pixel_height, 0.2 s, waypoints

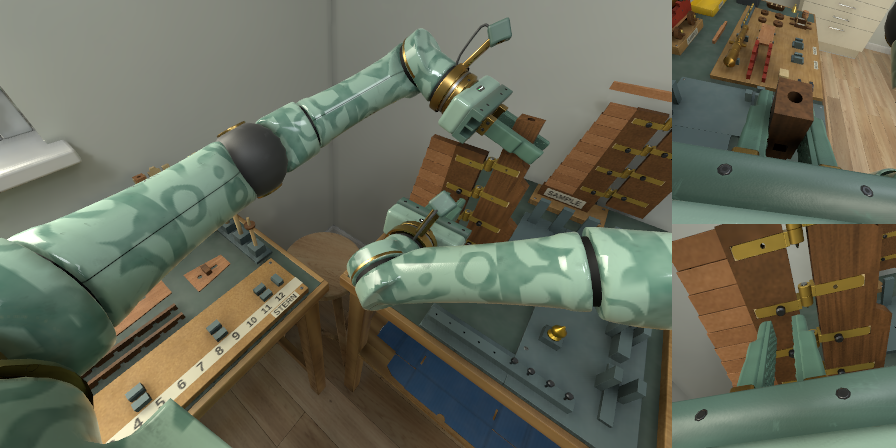R 193 317 362, 65 9 76, 76 1 -65, 16. L 270 206 348, 71 32 -62, -66 0 -75, 22. Base. Camera 483, 0 71 70, 100 0 0

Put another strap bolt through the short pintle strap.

R451213160491501507500 L532147277500500500498 B500500500
